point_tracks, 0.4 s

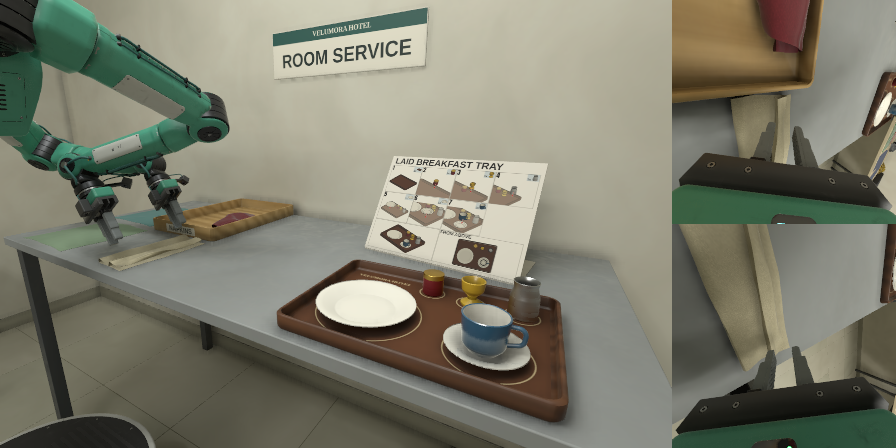R -572 35 904, 49 87 -7, 71 -44 -55, 24. L -479 -6 1071, 48 87 -10, 63 -42 -65, 26. Base. Camera 335, 0 -97 -25
0: (93.4, 196.6, 0.913)
1: (110.8, 240.2, 0.916)
2: (116.9, 233.0, 0.892)
10: (161.4, 187.4, 1.082)
11: (181.1, 217.8, 1.056)
12: (175.9, 224.3, 1.086)
base: (0.000, 0.000, 0.000)

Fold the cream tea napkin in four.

0: (89.0, 203.4, 0.930)
1: (107.5, 245.2, 0.927)
2: (112.8, 236.9, 0.903)
10: (163.2, 193.0, 1.097)
11: (185.3, 220.7, 1.069)
12: (179.0, 228.4, 1.094)
